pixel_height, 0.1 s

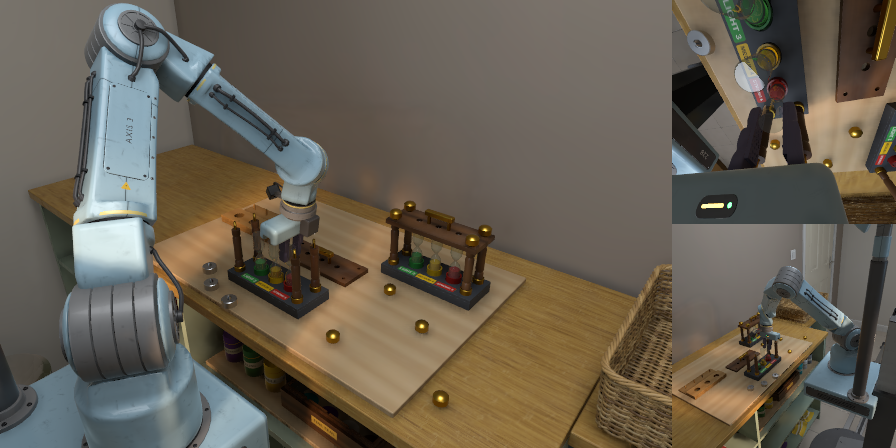R -86 493 861, -13 99 11, 65 0 76, 23. Base. Camera 614, 0 45 89, 100 1 0

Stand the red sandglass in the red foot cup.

R293249121500500500510 B500500500
